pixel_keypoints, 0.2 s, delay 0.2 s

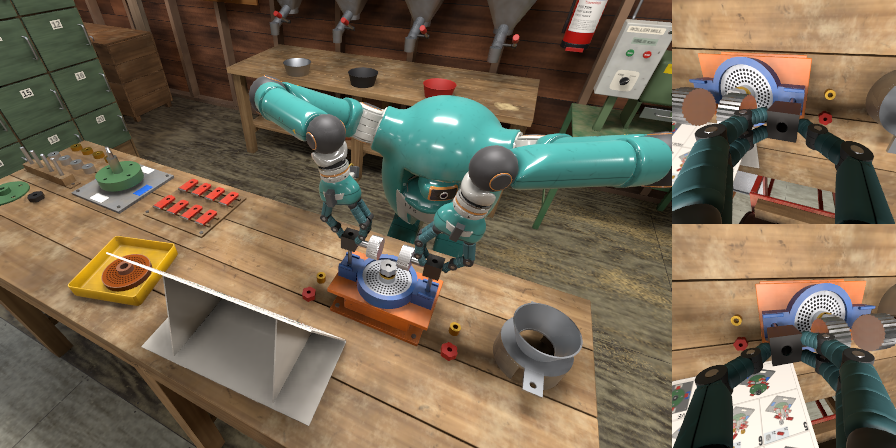R 30 21 783, 21 80 57, 88 11 -47, 28, tips 0 -21 144, 12 24 147, -12 24 147. L 205 76 716, -18 70 69, 88 43 -21, 28, tips 0 22 145, 12 -23 147, -12 -23 147. Base. Camera 726, -1 -76 -66

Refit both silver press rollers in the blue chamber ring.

R500465535506529526518531536t500525489i500475490m500475490 L620515539603577537589566532t500474489i500525489m500525489 B500500500
